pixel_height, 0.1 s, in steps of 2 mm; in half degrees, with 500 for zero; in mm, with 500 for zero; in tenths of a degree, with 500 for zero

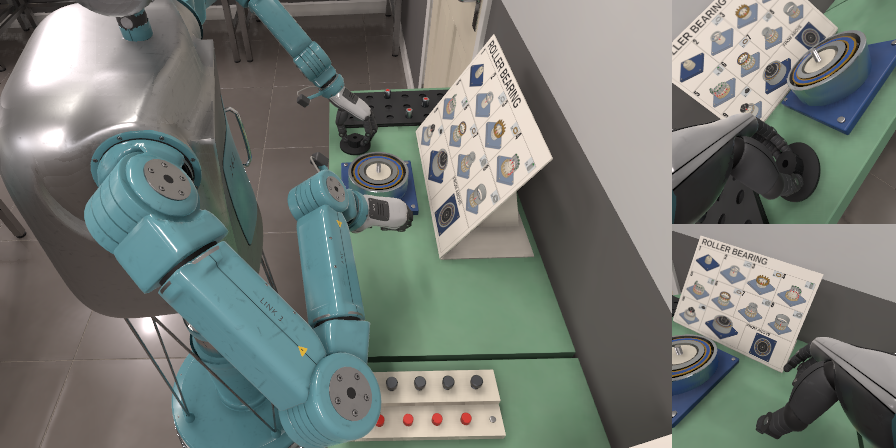R 59 661 584, -1 90 43, 100 0 1, 50, tips 15 3 124, 15 91 125, 6 44 74. L 20 766 972, 0 100 0, -97 0 25, 29, tips 16 -24 124, 21 -68 125, 4 -68 126. Base. Camera 1637, -3 75 67, 100 4 0

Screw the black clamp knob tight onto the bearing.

R381224488500500500499t500500500i500500500m500500500 L354133443500500500485t501488497i500506498m500505498 B500500500
